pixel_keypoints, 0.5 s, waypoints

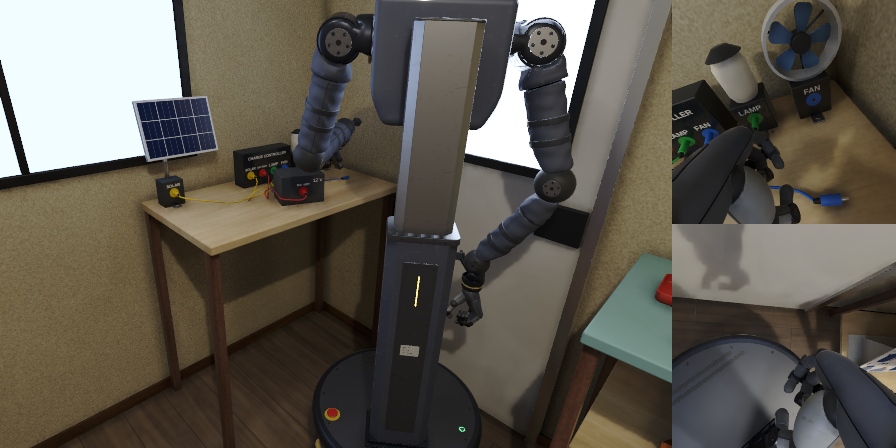R 361 306 1341, -65 74 19, 74 55 39, 10, tips 17 29 106, 17 65 108, 7 43 74, -10 41 66, -22 39 59. L -11 -216 1666, 17 77 61, 80 25 -54, 10, tips 17 -29 107, 17 -65 108, 6 -43 74, -10 -40 66, -21 -39 59. Base. Camera 1319, 3 -92 -40

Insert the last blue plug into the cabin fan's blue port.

R640603500609639498617648501t499500500i500500499m500500500r500500499l501500500 L498378510509421502503417510t500500500i500500500m500500499r500500500l500500500 B500500500
